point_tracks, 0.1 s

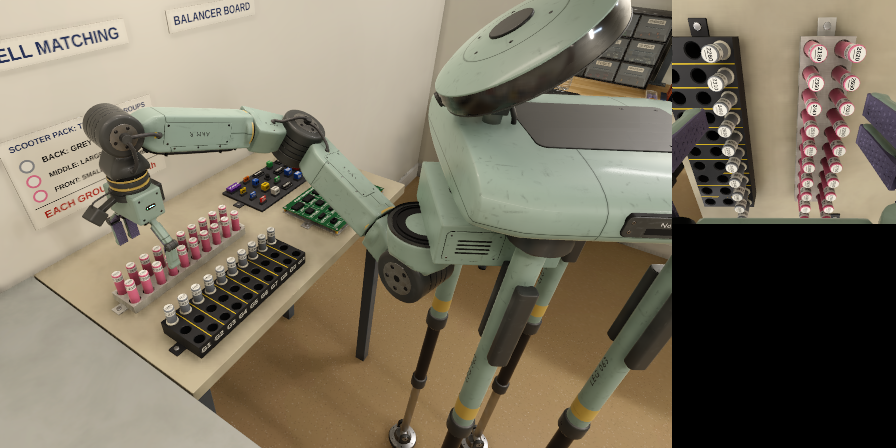R -348 53 797, -3 80 60, -83 -35 43, 120. Base. Camera 668, 4 -80 -60
0: (133.7, 197.8, 0.725)
1: (174.9, 266.0, 0.767)
2: (126.6, 237.6, 0.827)
base: (0.000, 0.000, 0.000)

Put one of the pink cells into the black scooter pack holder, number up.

0: (150.3, 189.6, 0.747)
1: (189.5, 256.2, 0.789)
2: (141.2, 229.3, 0.849)
